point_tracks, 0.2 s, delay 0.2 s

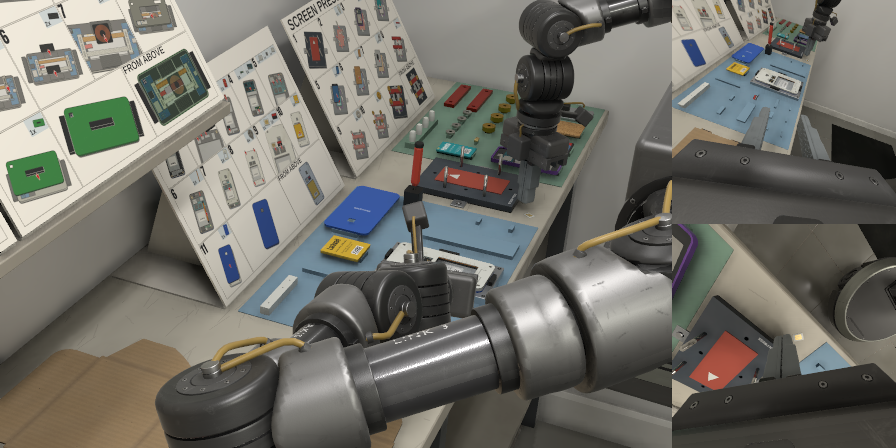R 317 -50 1749, -5 87 49, 54 44 -72, 0. L 119 70 1280, 19 -4 98, 97 14 -18, 40. Base. Camera 823, 4 -87 -49
0: (535.6, 127.5, 1.690)
1: (521.4, 190.7, 1.756)
2: (529.5, 195.7, 1.742)
10: (422.4, 290.0, 1.162)
11: (457.1, 284.0, 1.275)
12: (408.6, 276.4, 1.285)
base: (0.000, 0.000, 0.000)

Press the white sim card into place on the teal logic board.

0: (534.1, 132.3, 1.692)
1: (518.9, 194.7, 1.761)
2: (529.1, 201.0, 1.743)
